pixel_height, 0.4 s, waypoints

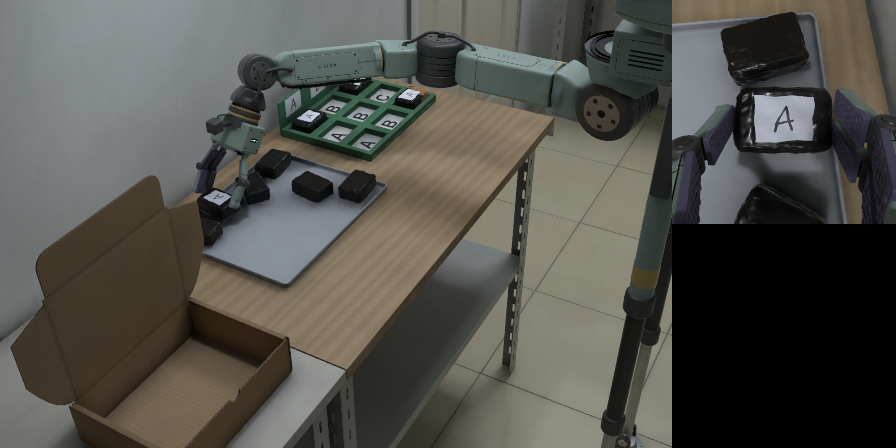R -278 943 1407, -36 82 -45, -78 0 62, 75. Base. Camera 999, -3 59 81, 100 5 0

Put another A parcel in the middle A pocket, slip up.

R240162091500530500496 B500500500
